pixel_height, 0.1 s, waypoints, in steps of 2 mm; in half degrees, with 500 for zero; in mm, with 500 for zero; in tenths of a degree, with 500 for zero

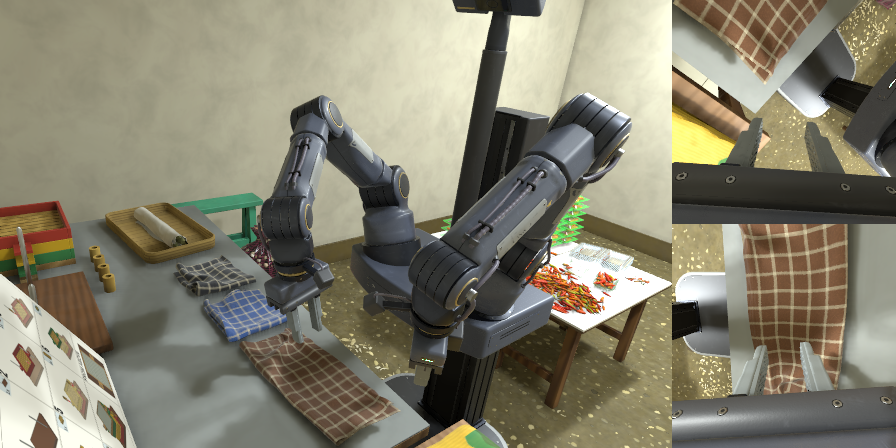R -14 514 715, 20 98 3, -72 16 -67, 34. L 177 491 611, 8 93 36, 22 -37 90, 45. Base. Camera 1390, 3 39 92, 100 -7 0

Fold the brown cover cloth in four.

R311339438494501501500 L426360455502483500500 B500500500
